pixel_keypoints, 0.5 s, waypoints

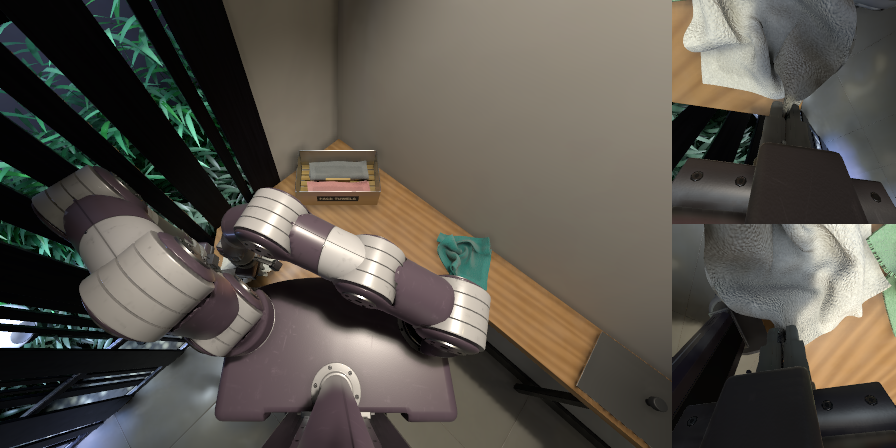R -246 149 797, -2 45 89, 10 -89 45, 6. L -386 148 790, -1 44 90, 3 90 -44, 5. Base. Head 0 63. Camera 1661, 0 -45 -89

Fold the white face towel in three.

R425524419435556427436539434 L359523413379551427379543423
